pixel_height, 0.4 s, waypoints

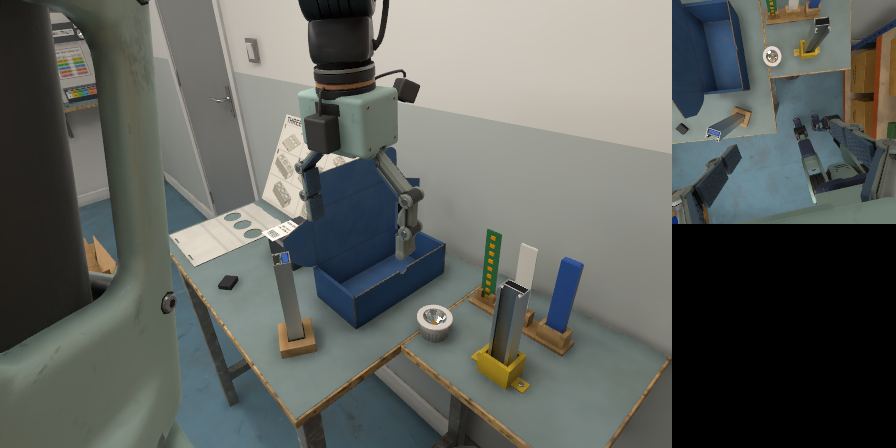R 2 271 430, 0 100 0, 72 0 -69, 138. Base. Camera 602, -5 51 86, 100 9 0

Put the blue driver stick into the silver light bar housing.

R355234331500500500500 B506550451
